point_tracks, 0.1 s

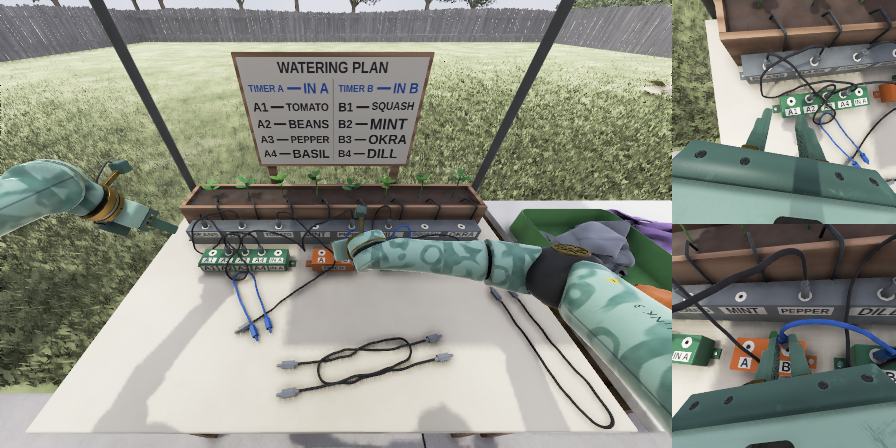R 30 58 650, -18 1 98, 96 -19 18, 14. L -420 6 550, 16 32 93, 94 24 -24, 34. Base. Head 0 43. Camera 573, 0 -73 -68
0: (356.9, 246.7, 0.532)
1: (339.6, 244.2, 0.646)
2: (350.9, 241.8, 0.653)
10: (110.2, 206.6, 0.438)
11: (172.2, 228.2, 0.543)
12: (155.8, 222.9, 0.557)
base: (0.000, 0.000, 0.000)
head: (-0.002, 0.750)

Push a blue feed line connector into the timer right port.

0: (357.1, 248.6, 0.536)
1: (342.2, 245.3, 0.652)
2: (348.8, 243.9, 0.656)
10: (110.1, 206.6, 0.438)
11: (172.2, 228.2, 0.543)
12: (155.7, 222.9, 0.556)
